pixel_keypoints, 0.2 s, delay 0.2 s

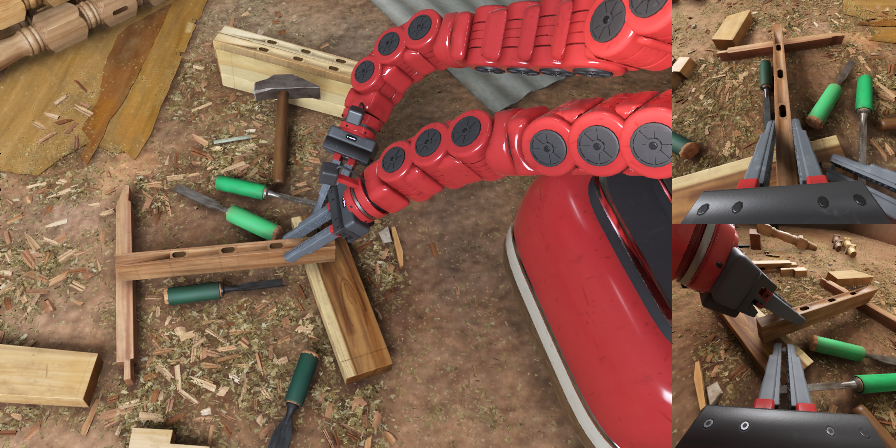R -21 -19 1086, -39 92 -4, -90 -37 22, 6. L -69 35 1043, -74 46 49, -13 -81 58, 23. Camera 937, 3 -58 -81

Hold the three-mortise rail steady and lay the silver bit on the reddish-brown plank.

R519383521496485523485478521 L512478500454518499457547502
